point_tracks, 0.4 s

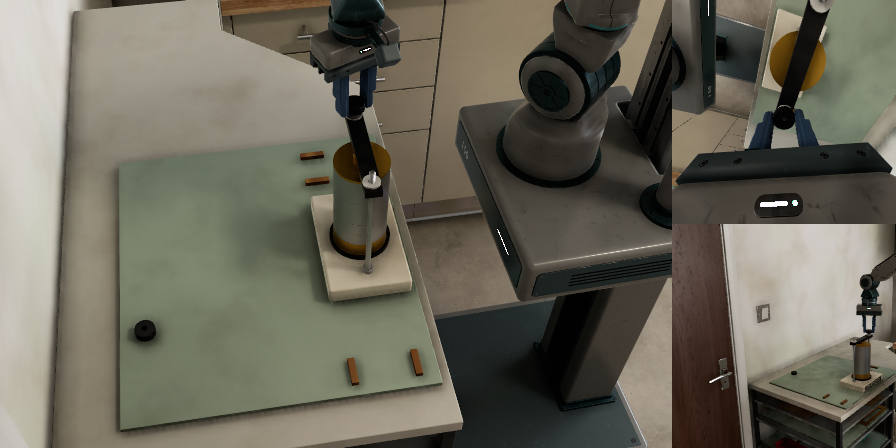R 25 -170 1199, 0 64 76, -86 39 -33, 28. Base. Camera 1059, 0 -65 -76
0: (354.7, 30.2, 1.107)
1: (367.9, 94.8, 1.207)
2: (338.3, 106.8, 1.191)
base: (0.000, 0.000, 0.000)

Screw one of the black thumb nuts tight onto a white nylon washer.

0: (354.6, 31.4, 1.109)
1: (360.0, 103.7, 1.198)
2: (346.6, 100.0, 1.203)
